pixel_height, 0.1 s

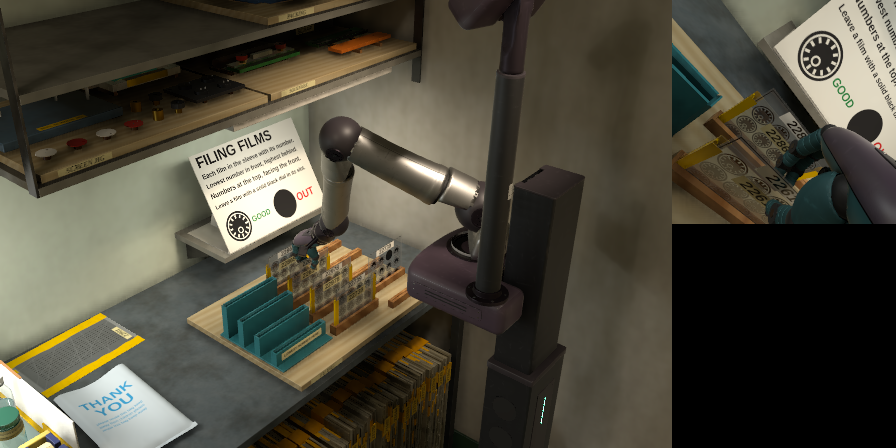R -80 1136 1854, 11 96 25, -77 -8 64, 17, tips 15 30 124, 24 62 125, 6 63 125, -10 40 66, -21 39 60. Camera 1275, 0 48 88, 100 0 0

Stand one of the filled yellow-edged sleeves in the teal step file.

R308266124500500500493t500504500i500496500m500496500r500500500l500500500
